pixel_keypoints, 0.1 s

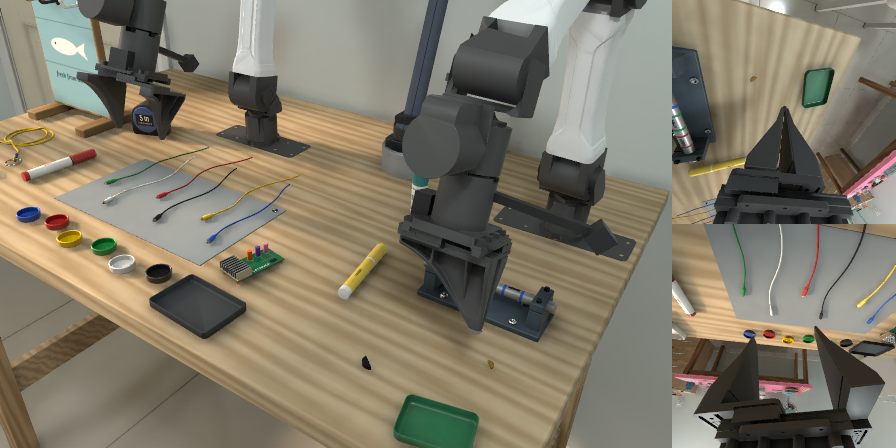R -310 -155 973, -23 95 20, 95 26 -18, 75. L 145 97 624, -18 95 27, -56 13 -82, 3. Camera 1281, 0 -86 -51

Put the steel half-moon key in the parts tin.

L657508474619683460626678456
